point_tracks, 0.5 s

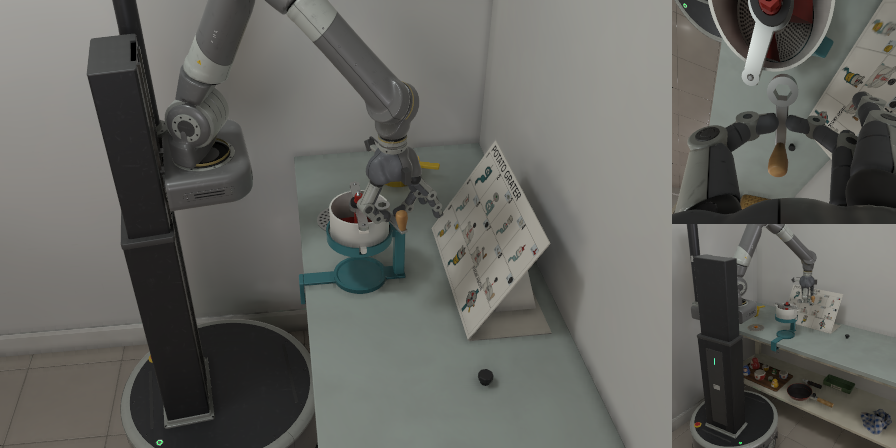R 124 -17 1618, 5 80 60, 90 -29 33, 8, tips 0 -19 159, 30 97 175, 0 12 160, -30 98 175. Base. Camera 1212, -3 -80 -60
0: (391.6, 169.0, 1.547)
1: (386.0, 217.2, 1.614)
2: (397.1, 213.5, 1.623)
3: (0.000, -0.019, 0.159)
4: (0.030, 0.097, 0.175)
5: (0.000, 0.012, 0.160)
6: (-0.030, 0.098, 0.175)
base: (0.000, 0.000, 0.000)

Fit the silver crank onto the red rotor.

0: (363.2, 147.2, 1.580)
1: (359.5, 194.1, 1.651)
2: (368.4, 193.2, 1.652)
3: (0.000, -0.007, 0.151)
4: (0.030, 0.095, 0.176)
5: (0.000, -0.006, 0.149)
6: (-0.030, 0.095, 0.176)
